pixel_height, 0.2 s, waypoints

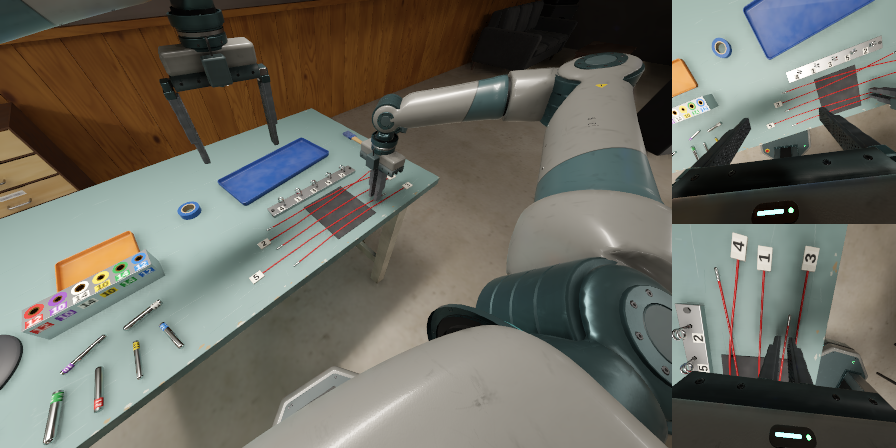R 127 504 555, 0 100 0, 61 0 -80, 13. L -192 250 420, 0 100 0, 87 0 49, 128. Camera 527, 0 76 65, 100 0 0

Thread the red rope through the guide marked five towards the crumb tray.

R374197010500500500500 L240145277500500500500
